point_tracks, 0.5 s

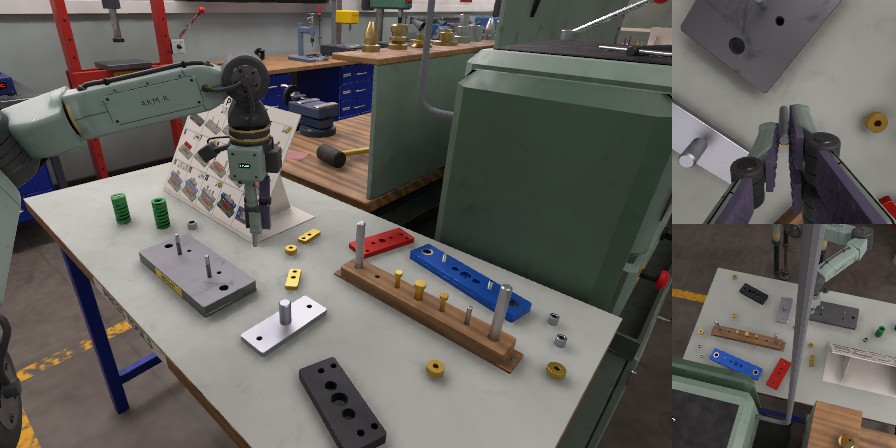R -140 -4 741, -2 88 48, 8 -47 88, 7. Base. Camera 485, 2 -88 -47
0: (250.6, 156.1, 0.684)
1: (254.0, 224.6, 0.729)
2: (257.8, 217.5, 0.753)
base: (0.000, 0.000, 0.000)

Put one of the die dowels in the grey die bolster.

0: (195.6, 153.7, 0.739)
1: (202.5, 217.0, 0.786)
2: (205.5, 212.1, 0.804)
